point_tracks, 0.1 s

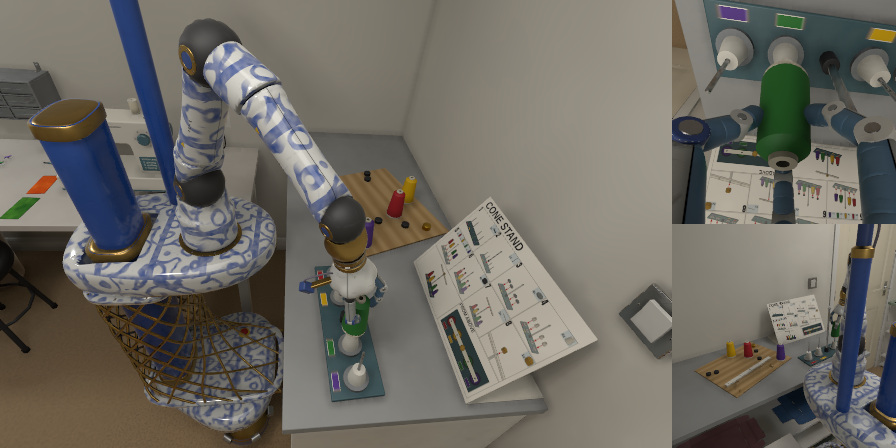R 48 171 688, 15 71 69, 24 -70 67, 39, tips 0 -27 146, 25 13 146, -24 13 146. Base. Camera 1603, 9 -75 -66
0: (351.2, 269.8, 0.605)
1: (355.2, 317.3, 0.668)
2: (360.7, 293.0, 0.707)
3: (0.000, -0.027, 0.146)
4: (0.025, 0.013, 0.146)
5: (-0.024, 0.013, 0.146)
base: (0.000, 0.000, 0.000)

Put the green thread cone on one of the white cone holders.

0: (349.5, 281.1, 0.627)
1: (353.8, 323.0, 0.695)
2: (357.9, 305.1, 0.724)
3: (0.000, -0.016, 0.142)
4: (0.008, 0.003, 0.138)
5: (-0.010, 0.006, 0.140)
